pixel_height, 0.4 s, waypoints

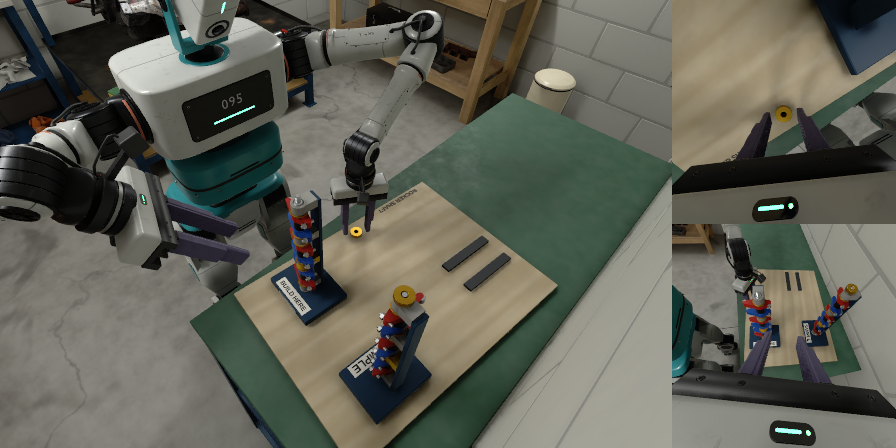R -152 465 360, 60 74 29, 44 0 -90, 47. L 58 792 663, 0 100 0, -98 0 -18, 48. Base. Camera 835, 0 76 65, 100 -1 0

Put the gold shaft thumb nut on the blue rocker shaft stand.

R232241370 L355230028500500500460 B500500500
